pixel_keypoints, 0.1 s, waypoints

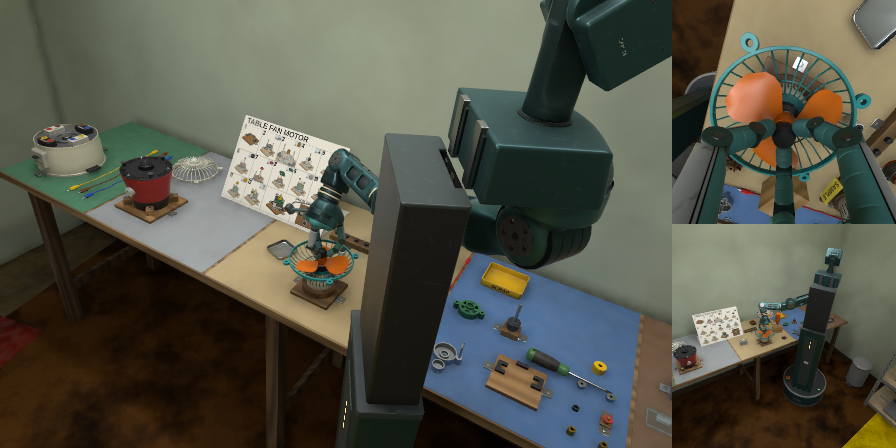R -37 71 1327, -8 82 56, 58 -42 70, 22, tips 0 -19 152, 17 10 152, -17 10 153. Base. Camera 1747, 7 -82 -56

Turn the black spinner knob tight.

R488482500482540506489537494t500519490i474486484m525486483 B500500500
